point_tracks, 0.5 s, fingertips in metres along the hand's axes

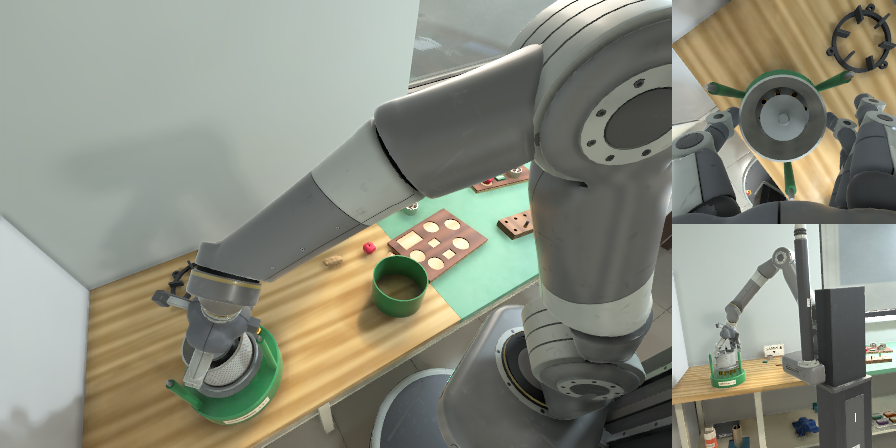R -238 226 592, -36 58 73, 18 -72 67, 109, tips 0 -69 175, 30 100 175, 0 64 178, -30 100 175. Camera 767, -4 -69 -72
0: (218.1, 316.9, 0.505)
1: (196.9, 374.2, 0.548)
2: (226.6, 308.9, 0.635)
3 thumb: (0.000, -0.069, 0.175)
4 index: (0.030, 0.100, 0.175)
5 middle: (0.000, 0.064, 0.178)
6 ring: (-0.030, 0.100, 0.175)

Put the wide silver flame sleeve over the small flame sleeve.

0: (220.6, 319.8, 0.512)
1: (199.4, 375.8, 0.556)
2: (228.3, 311.3, 0.643)
3 thumb: (0.000, -0.070, 0.175)
4 index: (0.030, 0.099, 0.175)
5 middle: (0.000, 0.065, 0.178)
6 ring: (-0.030, 0.099, 0.175)
